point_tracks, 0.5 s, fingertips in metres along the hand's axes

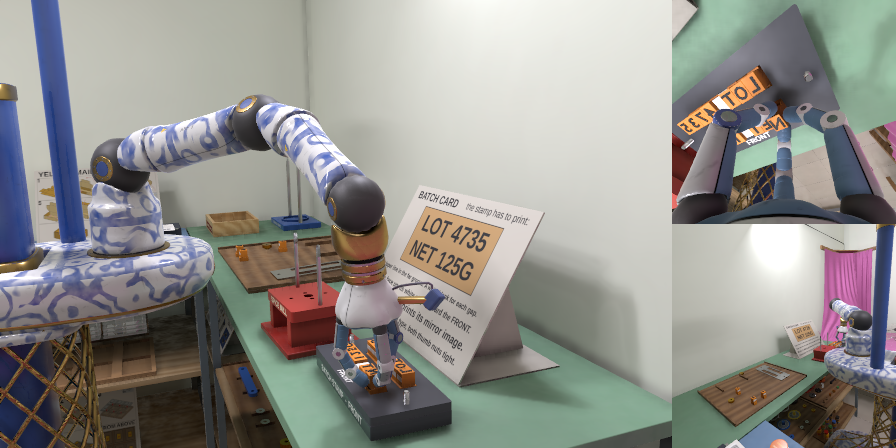R 57 215 805, 12 96 25, -68 26 -69, 14, tips 0 -18 147, 7 4 142, -16 10 147. Base. Camera 422, -3 -98 -18
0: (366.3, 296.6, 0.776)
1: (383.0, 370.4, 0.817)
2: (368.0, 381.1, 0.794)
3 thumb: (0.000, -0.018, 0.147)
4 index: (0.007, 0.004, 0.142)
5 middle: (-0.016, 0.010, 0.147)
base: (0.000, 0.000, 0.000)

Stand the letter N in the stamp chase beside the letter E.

0: (371.3, 300.4, 0.780)
1: (381.6, 377.0, 0.815)
2: (372.4, 383.0, 0.801)
3 thumb: (0.000, -0.008, 0.142)
4 index: (0.005, 0.003, 0.142)
5 middle: (-0.007, -0.001, 0.141)
